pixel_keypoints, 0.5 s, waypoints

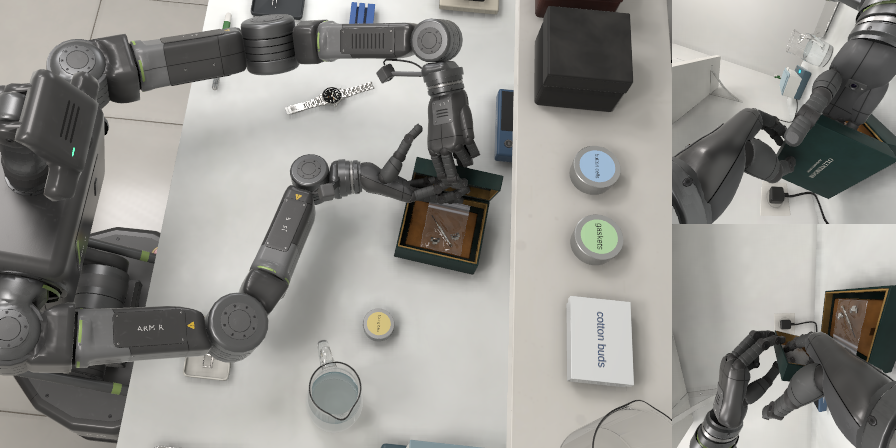R 171 -119 1353, 75 -62 -22, 66 73 19, 96, tips 15 -6 124, 21 100 125, 4 131 118, -17 145 97, -28 101 104. L 211 -90 1345, 45 65 61, 26 -75 61, 25, tips 15 -30 123, 24 -70 126, 6 -70 124, -10 -43 56, -22 -42 51. Camera 2124, 1 -39 -92

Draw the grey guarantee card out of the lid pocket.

R546466498576361508619431499t500500500i500500500m500499500r499500500l500499500 L596346503623413500621432506t506491498i498511497m500501500r500500500l501501500
